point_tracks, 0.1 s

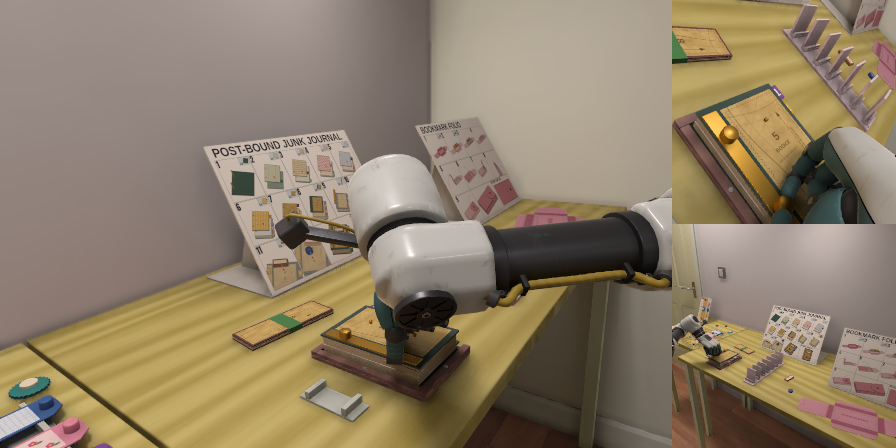R 73 150 525, 4 97 25, 29 -25 92, 3, tips 17 33 106, 18 58 108, 6 45 63, -10 43 56, -22 42 51. Base. Camera 1092, -5 -97 -25
0: (398.0, 254.7, 0.495)
1: (397.2, 359.9, 0.514)
2: (400.5, 349.6, 0.535)
3: (0.017, 0.033, 0.106)
4: (0.018, 0.058, 0.108)
5: (0.006, 0.045, 0.063)
6: (-0.010, 0.043, 0.056)
7: (-0.022, 0.042, 0.051)
base: (0.000, 0.000, 0.000)

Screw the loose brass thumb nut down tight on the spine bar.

0: (396.1, 255.6, 0.494)
1: (392.7, 359.1, 0.517)
2: (403.0, 351.8, 0.531)
3: (0.019, 0.040, 0.103)
4: (0.020, 0.050, 0.104)
5: (0.006, 0.044, 0.062)
7: (-0.021, 0.041, 0.052)
